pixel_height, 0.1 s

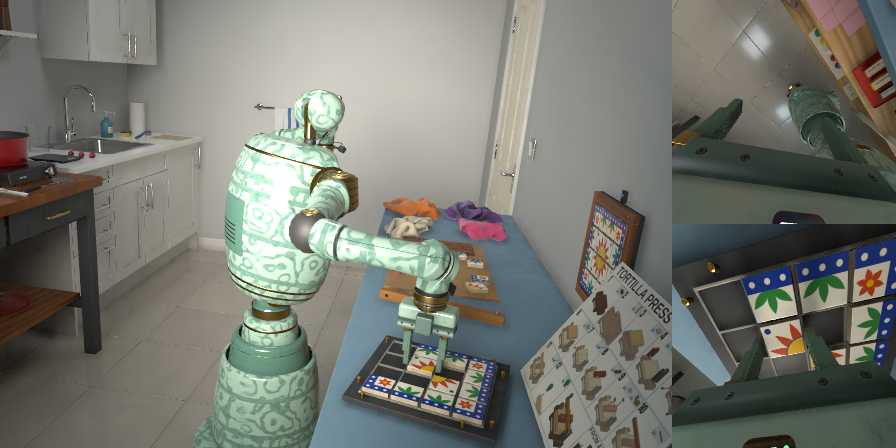R 211 537 965, 0 100 0, 93 0 -38, 56. L -22 403 2047, 0 100 0, 44 0 -90, 110. Base. Camera 569, 2 26 96, 100 -7 0

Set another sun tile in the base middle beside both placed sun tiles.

R422356041500500500500 L322183166 B500500500
